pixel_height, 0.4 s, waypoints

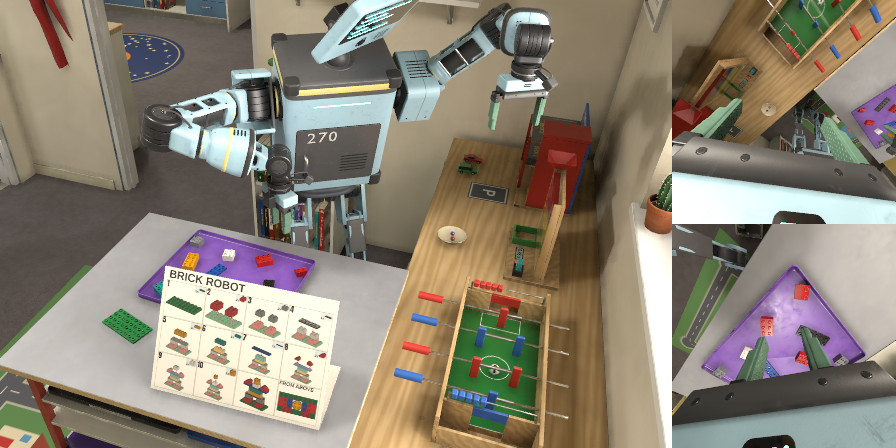R -132 1006 1379, 0 100 0, 61 0 -80, 46. L 463 663 1365, 0 100 0, -97 0 -24, 110. Base. Camera 1175, 1 59 81, 100 -3 0

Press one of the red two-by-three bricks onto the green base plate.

R264247059500536500500 L513121512 B500500500
